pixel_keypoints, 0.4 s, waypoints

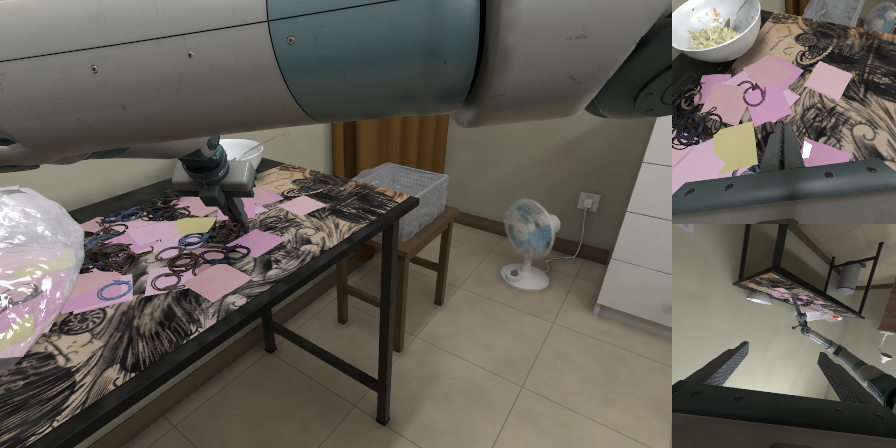R 474 -230 757, -100 8 5, -1 51 -86, 128. L -194 -11 835, 8 46 88, 99 2 -10, 4. Camera 1136, -2 -89 -46

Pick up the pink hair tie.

R826300500738296500782326500 L388411478413464482398464481
